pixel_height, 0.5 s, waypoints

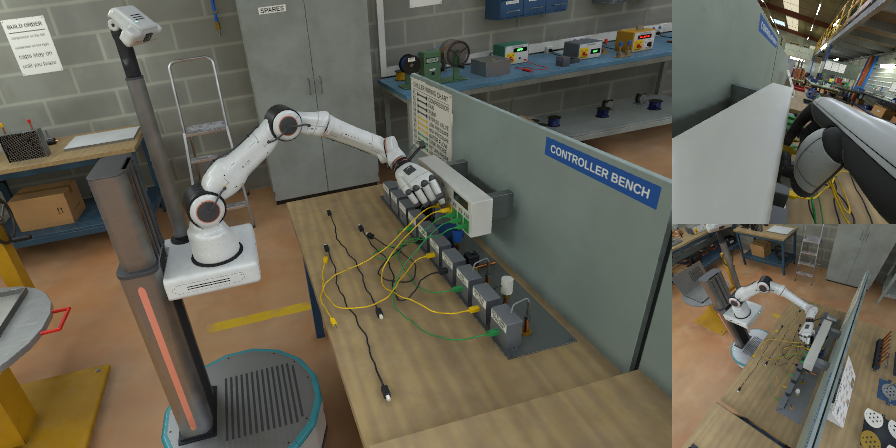R 278 721 1392, 47 84 -28, 10 -37 -92, 1, tips 21 51 153, 25 83 157, 9 64 88, -15 62 79, -32 59 72. Base. Camera 912, -5 47 88, 99 11 0

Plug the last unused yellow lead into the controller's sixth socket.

R436201211500500500499t501501500i500499500m500500500r500500499l501500501 B500500500
